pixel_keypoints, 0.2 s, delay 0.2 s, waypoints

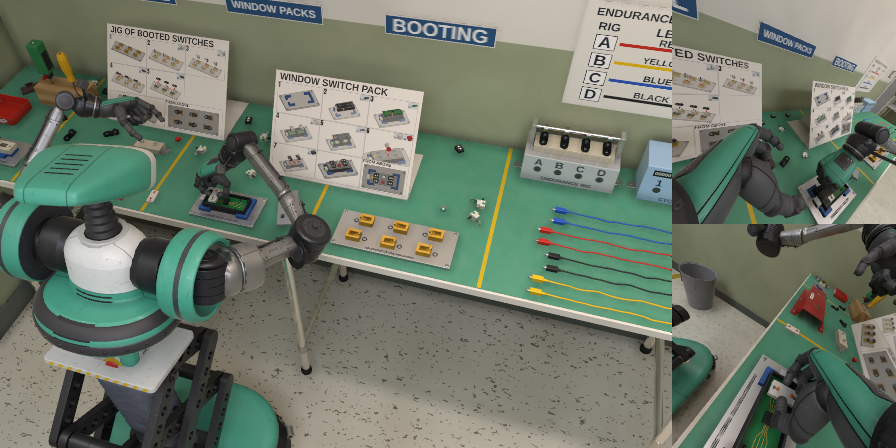R -340 -77 1828, 3 75 66, -95 -18 25, 9, tips 17 30 107, 18 62 109, 6 45 63, -10 43 56, -22 42 51. L -510 -264 1783, 72 69 11, -54 65 -54, 48, tips 15 -4 124, 15 -90 125, 6 -43 74, -10 -40 66, -22 -39 60. Base. Camera 1338, -6 -66 -75

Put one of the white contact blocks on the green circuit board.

R372408501382460501376458500t500509495i502488494m500499501r500500500l500500500 L280309499304367499323343501t500500500i500500500m500500499r500500500l500499499 B500500500
